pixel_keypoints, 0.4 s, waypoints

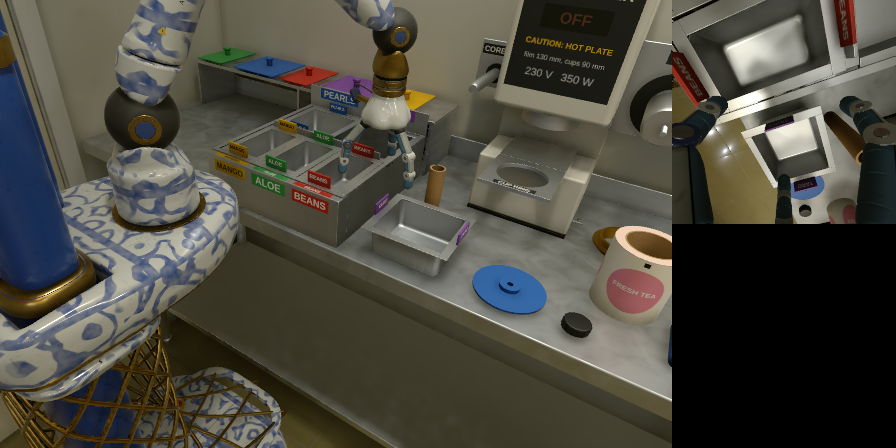R 88 -115 917, -4 81 59, 99 -5 13, 134, tips 0 -75 147, 65 37 147, -65 38 147. Base. Camera 1425, 5 -83 -56

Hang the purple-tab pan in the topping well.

R576352445535460408595424485t500500500i500500500m500500500 B500500500
